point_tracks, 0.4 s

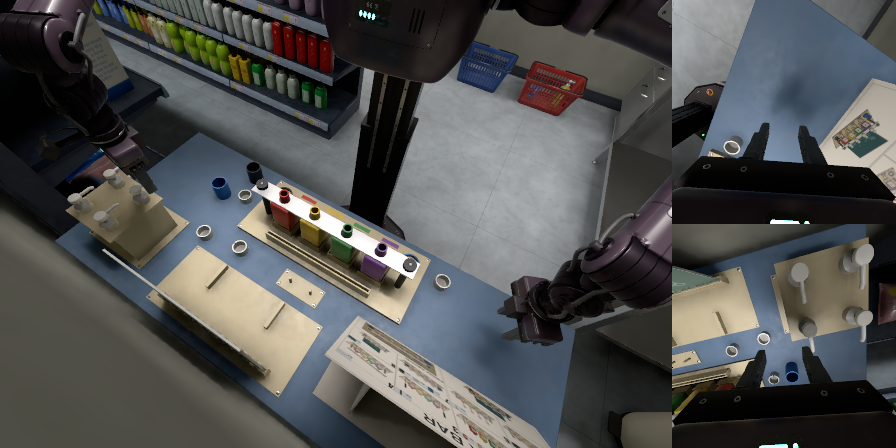R -422 -96 657, -4 54 84, -76 -56 33, 51. L 354 206 625, -5 53 84, -14 83 -53, 41. Base. Camera 719, 4 -54 -84
0: (108.6, 136.2, 0.556)
1: (150.6, 187.7, 0.645)
2: (132.5, 171.0, 0.668)
10: (542.2, 305.0, 0.523)
11: (508.2, 337.8, 0.608)
12: (503.5, 308.0, 0.641)
base: (0.000, 0.000, 0.000)

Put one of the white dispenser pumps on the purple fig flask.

0: (91.9, 136.6, 0.575)
1: (133.9, 187.0, 0.664)
2: (118.3, 169.9, 0.688)
10: (542.2, 305.0, 0.523)
11: (508.2, 337.8, 0.608)
12: (503.4, 308.1, 0.641)
